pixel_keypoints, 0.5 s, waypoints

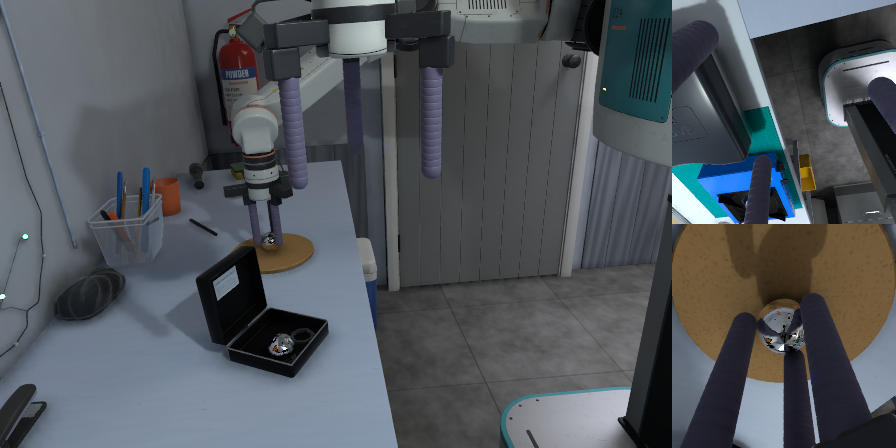R -139 28 1050, 7 92 39, 24 -40 89, 38. L 24 -59 459, 7 92 39, -4 -39 92, 116. Camera 465, -7 -92 -39

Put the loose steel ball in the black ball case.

R433425425437519431445505425 L517196500518378500532438500
